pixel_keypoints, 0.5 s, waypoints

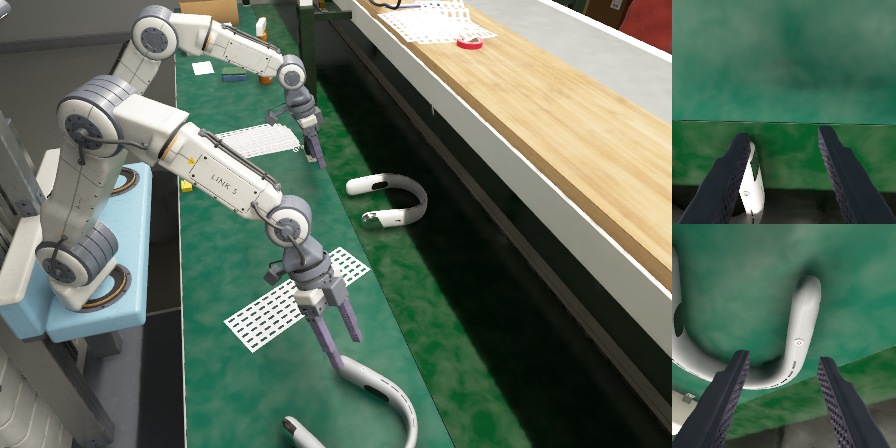R 17 207 777, 36 87 35, 52 -49 70, 53. L -48 -174 1236, 23 73 64, -35 -56 75, 53. Camera 766, 0 -76 -65

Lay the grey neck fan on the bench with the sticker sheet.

R474587490489699491512655491 L469342500
